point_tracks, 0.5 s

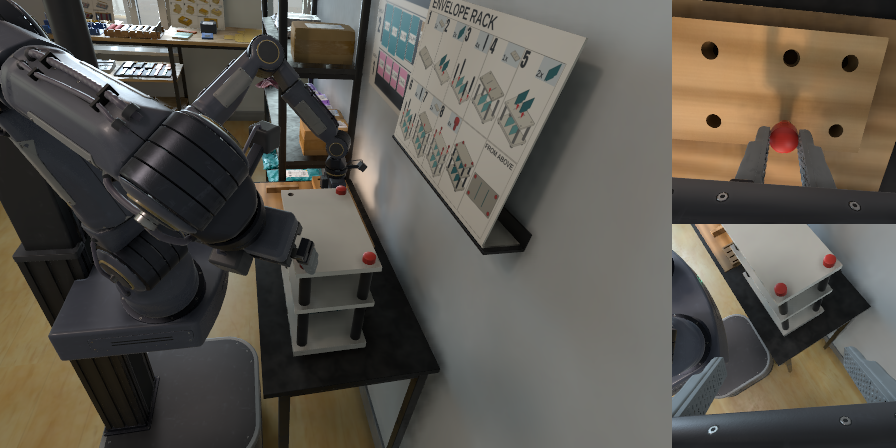R -89 37 491, 9 33 94, 96 23 -18, 110. L -12 -58 1271, -9 80 59, 21 59 -78, 25. Base. Camera 772, 9 -80 -59
0: (234.2, 219.8, 0.378)
1: (220.0, 239.5, 0.502)
2: (313.7, 264.5, 0.479)
10: (334.5, 173.7, 1.201)
11: (332.7, 209.3, 1.254)
12: (330.0, 201.7, 1.289)
base: (0.000, 0.000, 0.000)

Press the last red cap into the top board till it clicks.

0: (234.1, 220.0, 0.378)
1: (219.9, 239.6, 0.502)
2: (313.6, 264.7, 0.479)
10: (332.9, 146.5, 1.110)
11: (330.2, 183.9, 1.173)
12: (328.9, 180.6, 1.188)
